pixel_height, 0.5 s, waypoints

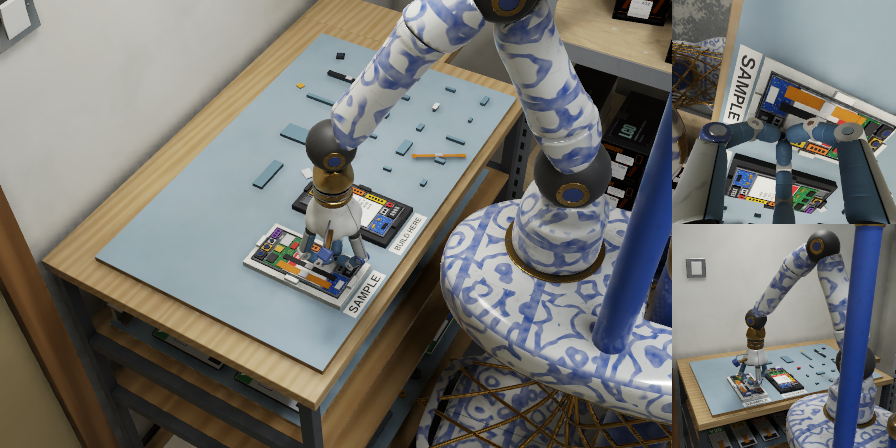R -36 1076 903, -1 100 -1, -79 0 62, 8, tips 0 -13 132, 10 6 132, -10 6 132. Base. Camera 1120, -2 74 67, 100 3 0

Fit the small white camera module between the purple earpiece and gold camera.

R325218044501402501497t500500499i498499499m502499499 B500500500
